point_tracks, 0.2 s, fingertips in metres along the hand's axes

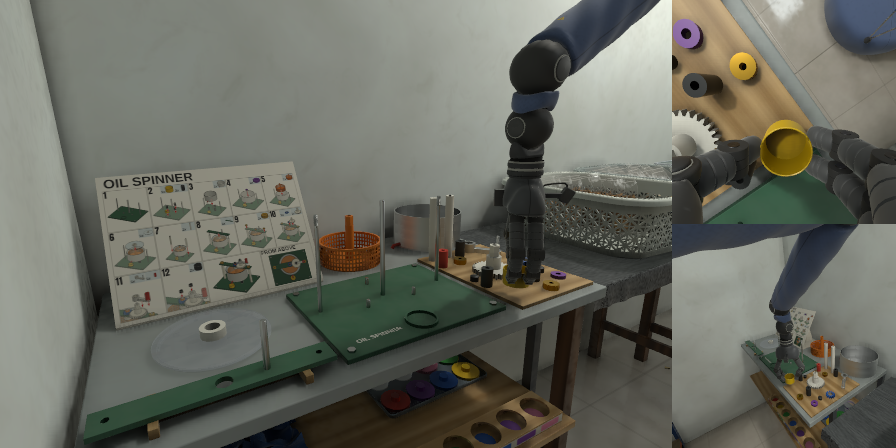R 350 84 746, 4 97 25, -23 25 -94, 40, tips 0 -32 176, 15 31 178, -15 31 178. Base. Camera 353, -4 -97 -25
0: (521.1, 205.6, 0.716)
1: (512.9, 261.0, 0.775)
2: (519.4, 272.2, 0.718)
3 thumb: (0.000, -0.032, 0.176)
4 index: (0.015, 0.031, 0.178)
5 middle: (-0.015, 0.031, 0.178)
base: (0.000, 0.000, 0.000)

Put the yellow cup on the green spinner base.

0: (497.4, 207.5, 0.695)
1: (491.5, 265.5, 0.747)
2: (495.4, 274.5, 0.705)
3 thumb: (0.000, -0.023, 0.174)
4 index: (0.015, 0.023, 0.176)
5 middle: (-0.015, 0.024, 0.176)
base: (0.000, 0.000, -0.001)
